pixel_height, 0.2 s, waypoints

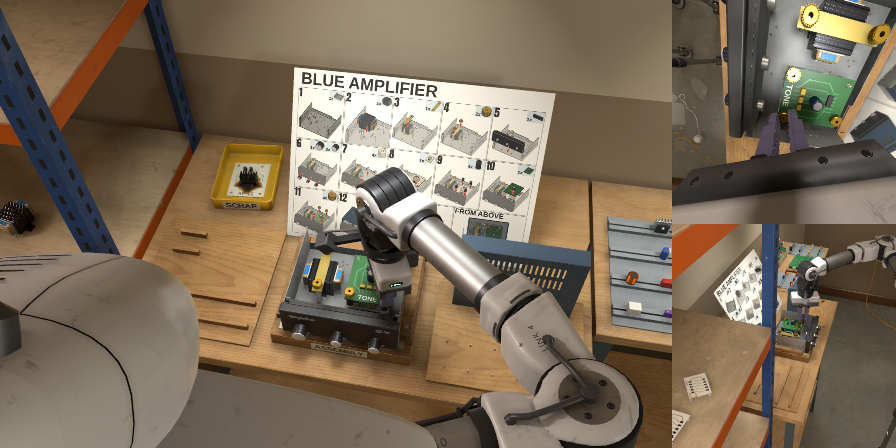R 37 875 576, 0 100 1, -21 -1 98, 13. Base. Camera 961, -3 77 63, 100 4 0

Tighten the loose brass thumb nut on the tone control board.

R384293087500556501494 B500500500
